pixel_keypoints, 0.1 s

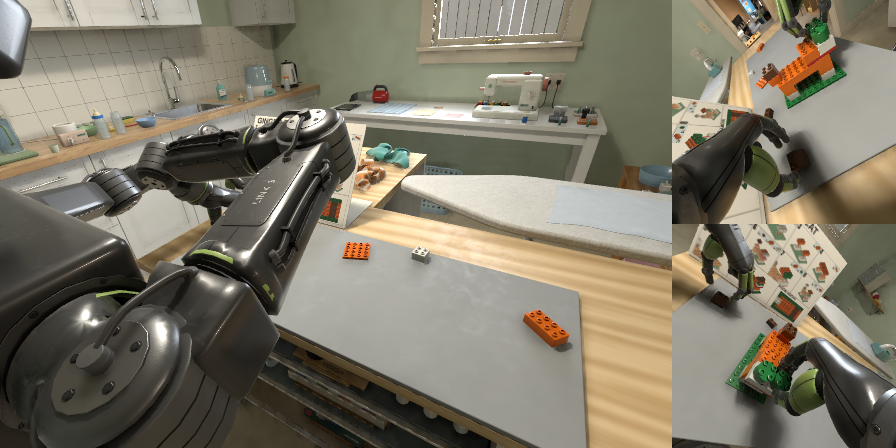R -218 22 717, 11 87 49, 65 -43 62, 24, tips 14 28 124, 23 65 125, 5 67 124, -10 43 56, -22 42 51. L -269 -46 959, 8 87 49, -85 -20 49, 46, tips 15 -16 124, 24 -77 125, 6 -77 125, -10 -40 66, -22 -39 59. Base. Camera 490, -6 -86 -51

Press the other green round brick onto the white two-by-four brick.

R387443504396521510407513497t504527490i498485495m500489496r500500500l500500500 L400418501t500500500i500500500m500500500r500500500l500500500 B500500500
